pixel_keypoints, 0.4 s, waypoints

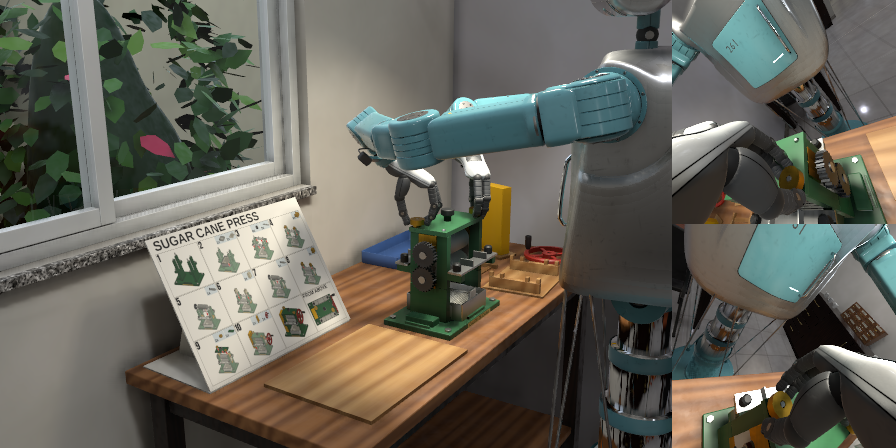R 317 -34 1700, 3 97 26, 8 26 -96, 36, tips 15 21 124, 21 72 125, 4 72 125. L 174 -11 1621, 3 96 26, -99 0 11, 26, tips 17 -26 125, 21 -68 126, 4 -65 125. Base. Camera 647, -2 -97 -26

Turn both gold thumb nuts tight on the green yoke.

R640397500636471501643481498t500500500i500501500m500500500 L580409500570494488588488511t500505500i500496500m500494500
